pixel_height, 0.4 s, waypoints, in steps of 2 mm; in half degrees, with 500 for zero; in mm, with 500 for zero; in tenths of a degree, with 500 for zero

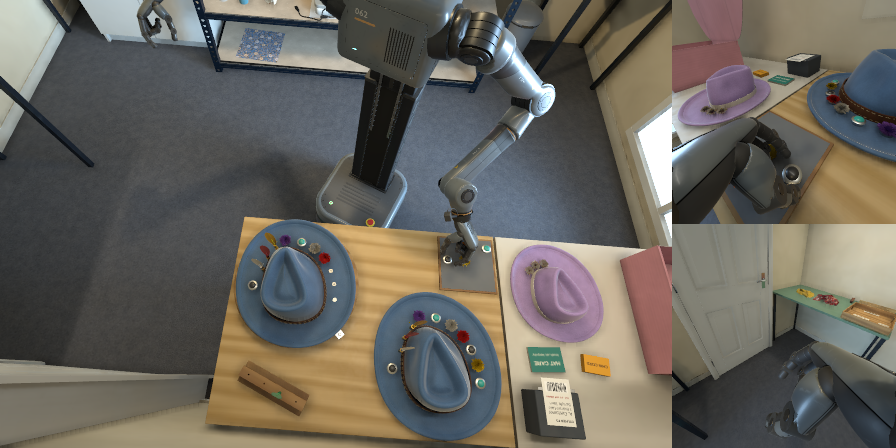R -520 832 984, 27 86 -42, -92 10 -38, 31, tips 17 14 123, 26 79 125, 6 44 75, -13 40 67. L 411 1081 354, -35 87 -36, -81 -9 57, 23, tips 17 -20 123, 26 -73 125, 6 -44 75, -13 -40 66. Base. Camera 1963, 3 92 39, 100 -4 0

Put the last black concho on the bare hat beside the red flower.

R162039565500500500499t500501500i500499500m500500500r500500500 L449257436500500500501t500500500i500500500m500500500r500500500 B500500500
